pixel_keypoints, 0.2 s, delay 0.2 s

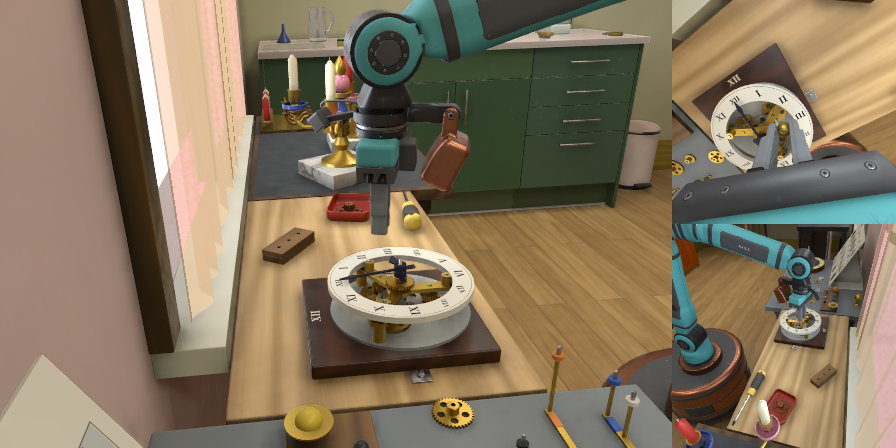R 60 -3 748, 2 92 40, 20 -40 90, 16. Camera 417, -3 -92 -39

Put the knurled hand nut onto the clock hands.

R564388434561530446562520429
